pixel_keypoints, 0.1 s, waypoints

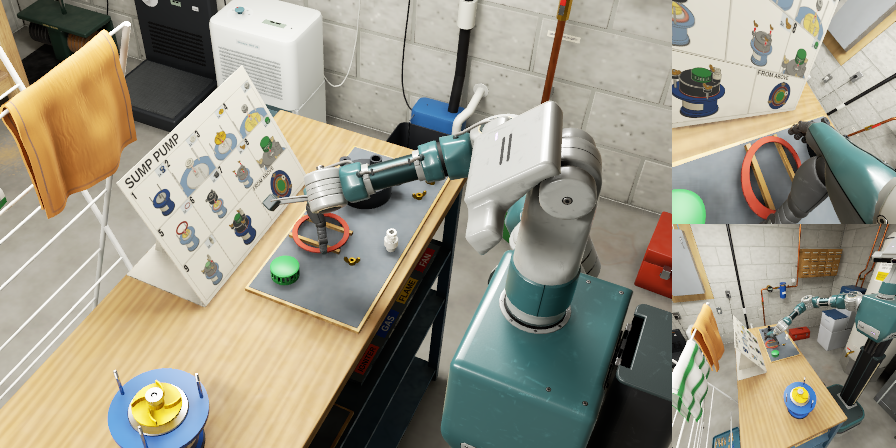R -37 4 1651, 7 69 72, -15 -70 69, 96, tips 15 -24 116, 21 117 117, 4 118 118, -12 119 115, -28 115 94. Base. Camera 1194, -1 -72 -70

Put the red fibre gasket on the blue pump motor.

R477444504486535505478477504t500500500i501500500m500500501r500500500l500500500 B500500500
